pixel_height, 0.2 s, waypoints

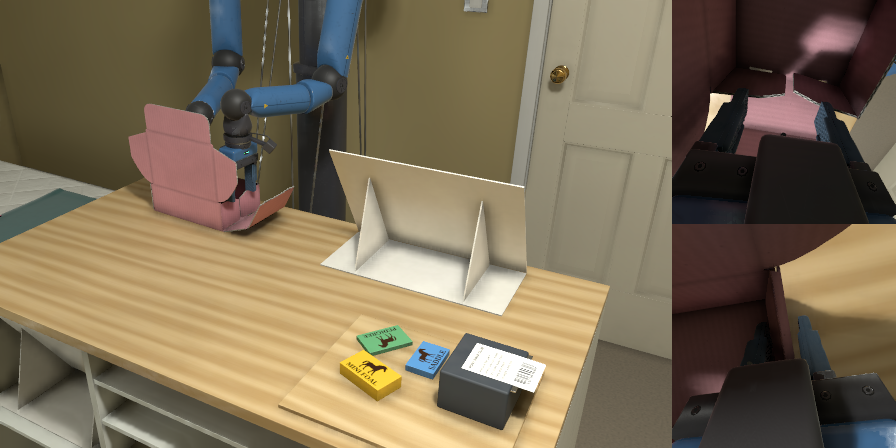R -454 696 1635, -38 82 -42, -84 -12 53, 30. L -239 652 1528, -1 100 -1, 52 2 85, 73. Base. Camera 737, 0 44 90, 100 0 0

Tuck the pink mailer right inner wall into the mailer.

R166190040500500500480 L240194076501500498501 B500500500
